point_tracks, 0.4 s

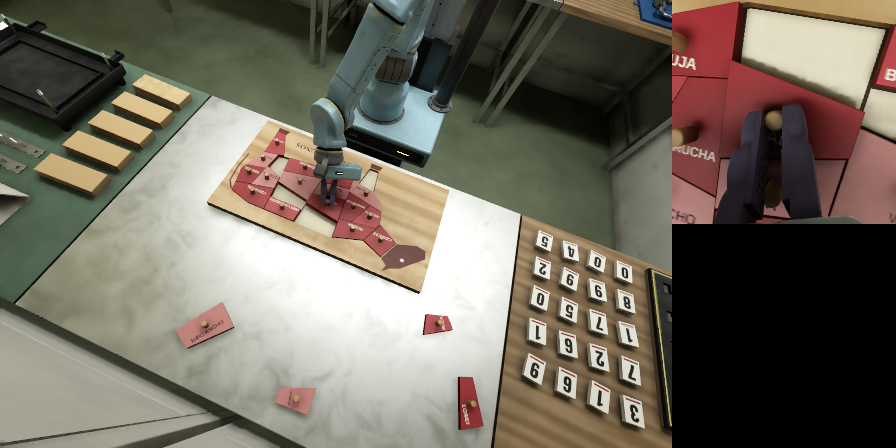R -25 -62 776, -8 93 37, -99 -5 -9, 10. Base. Camera 697, 10 -48 -87
0: (328.5, 147.8, 0.732)
1: (330.9, 197.9, 0.777)
2: (318.7, 197.2, 0.775)
base: (0.000, 0.000, 0.000)

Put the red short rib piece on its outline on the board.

0: (328.5, 149.7, 0.739)
1: (328.9, 199.2, 0.784)
2: (320.8, 198.7, 0.782)
